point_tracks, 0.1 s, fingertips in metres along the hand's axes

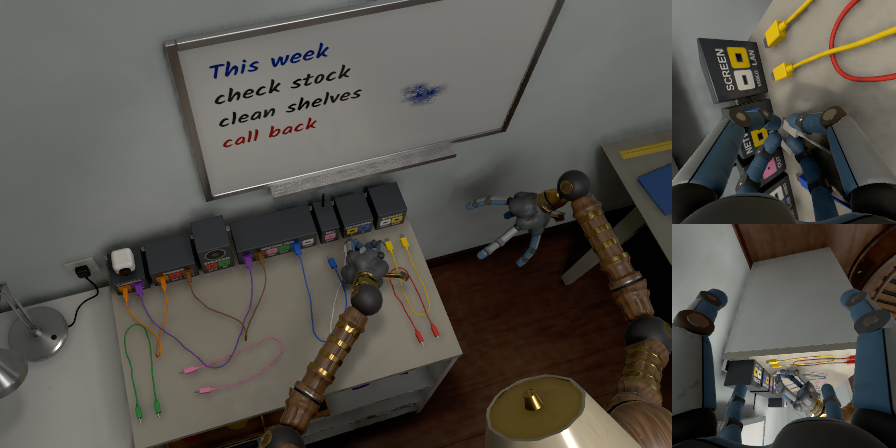R 462 28 1893, -53 45 71, -51 50 -70, 195, tips 0 -110 179, 109 0 179, 0 109 179, -109 0 179. L 80 77 1925, 1 -41 91, 66 69 30, 21, tips 0 22 177, 19 0 175, 0 -18 175, -22 -3 176. Base. Camera 1755, 4 -47 -88
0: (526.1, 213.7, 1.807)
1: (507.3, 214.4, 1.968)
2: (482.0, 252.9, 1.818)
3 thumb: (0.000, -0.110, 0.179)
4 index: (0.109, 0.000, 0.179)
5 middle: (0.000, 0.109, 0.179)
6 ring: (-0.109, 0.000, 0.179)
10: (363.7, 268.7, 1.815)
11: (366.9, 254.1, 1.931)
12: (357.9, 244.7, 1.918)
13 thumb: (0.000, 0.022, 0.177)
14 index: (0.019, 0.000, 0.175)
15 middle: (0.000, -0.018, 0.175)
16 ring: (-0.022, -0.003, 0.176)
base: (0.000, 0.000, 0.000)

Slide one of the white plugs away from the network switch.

0: (526.2, 213.7, 1.807)
1: (507.4, 214.4, 1.968)
2: (482.1, 252.9, 1.817)
10: (363.5, 268.7, 1.816)
11: (365.8, 253.1, 1.930)
12: (358.8, 245.8, 1.920)
13 thumb: (0.000, 0.019, 0.175)
14 index: (0.016, 0.000, 0.174)
15 middle: (0.000, -0.016, 0.174)
16 ring: (-0.016, 0.001, 0.174)
